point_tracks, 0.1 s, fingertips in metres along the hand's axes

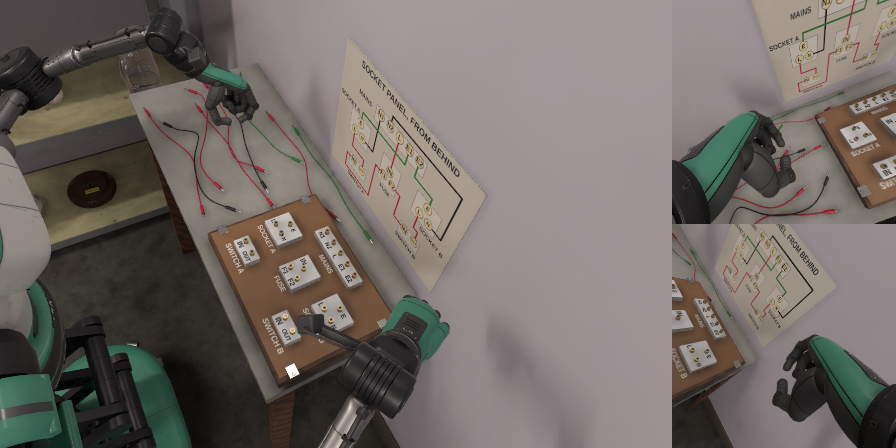R 99 170 710, 7 48 87, 53 -76 38, 5, tips 18 32 106, 18 62 108, 6 43 74, -10 40 66, -22 40 59. L -209 -205 984, -1 82 57, -83 31 -46, 5, tips 17 -32 106, 18 -62 108, 6 -43 75, -10 -40 66, -21 -39 60. Base. Camera 900, 10 -57 -82
0: (406.0, 311.1, 0.605)
1: (396.9, 343.7, 0.705)
2: (404.8, 329.4, 0.715)
3 thumb: (0.018, 0.032, 0.106)
4 index: (0.018, 0.062, 0.108)
5 middle: (0.006, 0.043, 0.074)
6 ring: (-0.010, 0.040, 0.066)
7 little: (-0.022, 0.040, 0.059)
10: (227.1, 65.9, 0.916)
11: (228.4, 125.7, 0.978)
12: (239.8, 123.0, 0.990)
13 thumb: (0.017, -0.032, 0.106)
14 index: (0.018, -0.062, 0.108)
15 middle: (0.006, -0.043, 0.075)
16 ring: (-0.010, -0.040, 0.066)
17 little: (-0.021, -0.039, 0.060)
base: (0.000, 0.000, 0.000)

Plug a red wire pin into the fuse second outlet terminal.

0: (405.8, 311.1, 0.604)
1: (396.6, 343.7, 0.705)
2: (404.6, 329.4, 0.714)
3 thumb: (0.017, 0.033, 0.106)
5 middle: (0.006, 0.044, 0.074)
6 ring: (-0.010, 0.041, 0.066)
7 little: (-0.021, 0.040, 0.059)
10: (243.1, 82.6, 0.904)
11: (242.5, 140.8, 0.971)
12: (254.0, 137.9, 0.982)
14 index: (0.018, -0.062, 0.107)
15 middle: (0.006, -0.044, 0.074)
17 little: (-0.021, -0.039, 0.059)
